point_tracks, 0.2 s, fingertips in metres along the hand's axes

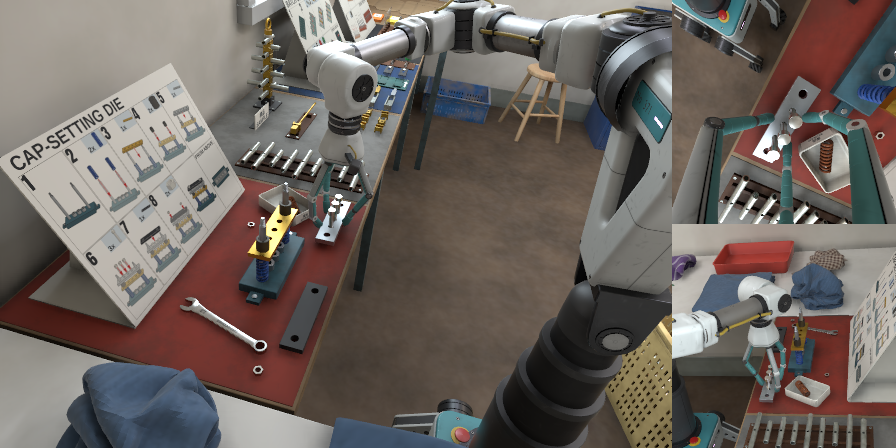R -4 -12 971, -9 79 60, -96 -22 15, 48, tips 0 -23 198, 26 22 199, -26 22 199. Base. Camera 597, 9 -79 -60
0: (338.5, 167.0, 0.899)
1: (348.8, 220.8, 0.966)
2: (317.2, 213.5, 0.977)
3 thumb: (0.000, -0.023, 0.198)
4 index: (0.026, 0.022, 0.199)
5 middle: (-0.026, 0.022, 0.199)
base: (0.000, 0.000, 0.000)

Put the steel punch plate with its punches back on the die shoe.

0: (340.3, 150.5, 0.876)
1: (347.2, 205.9, 0.944)
2: (321.9, 200.3, 0.952)
3 thumb: (0.000, 0.004, 0.189)
4 index: (0.020, 0.005, 0.197)
5 middle: (-0.021, 0.005, 0.197)
